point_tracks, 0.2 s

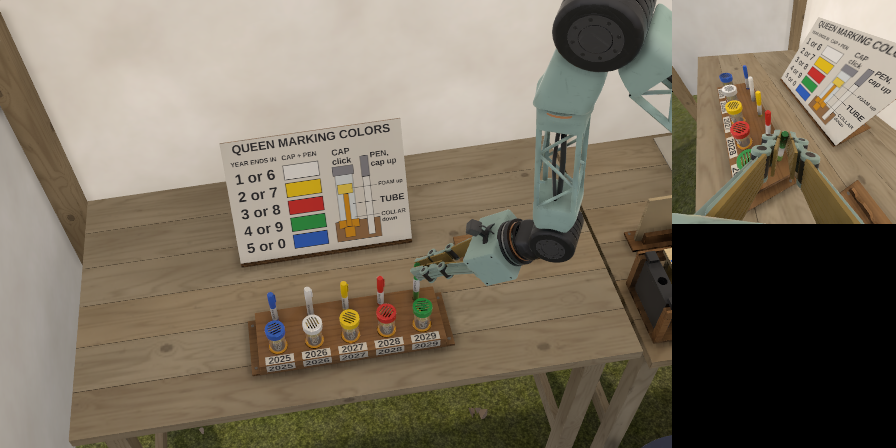R 190 94 1703, -63 24 74, 40 -72 57, 13. Base. Camera 1540, -6 -63 -77
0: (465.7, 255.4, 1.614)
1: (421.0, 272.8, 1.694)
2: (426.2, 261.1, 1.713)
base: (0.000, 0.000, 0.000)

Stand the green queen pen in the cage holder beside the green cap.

0: (465.5, 257.2, 1.619)
1: (421.4, 273.5, 1.700)
2: (425.7, 263.7, 1.716)
